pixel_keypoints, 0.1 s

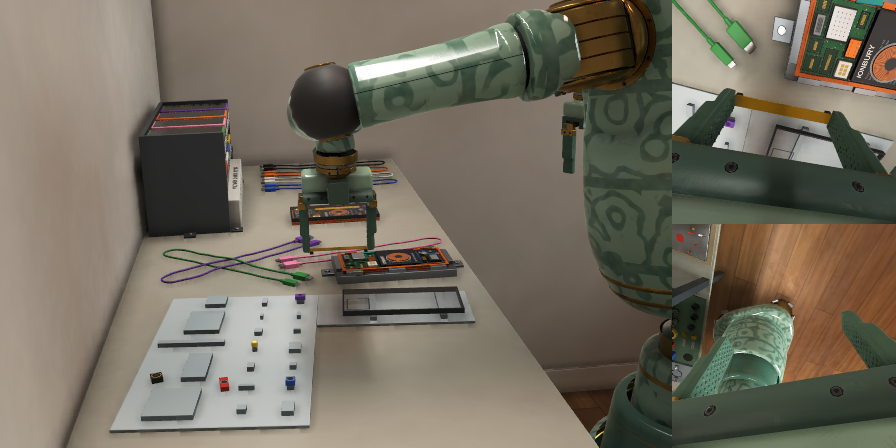R 486 -122 1606, 4 95 30, 76 -23 61, 110. L 4 30 1352, 3 95 31, 100 -4 5, 94. Base. Camera 1285, -3 -95 -31

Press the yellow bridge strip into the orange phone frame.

R751313500 L522413529556514528493519528
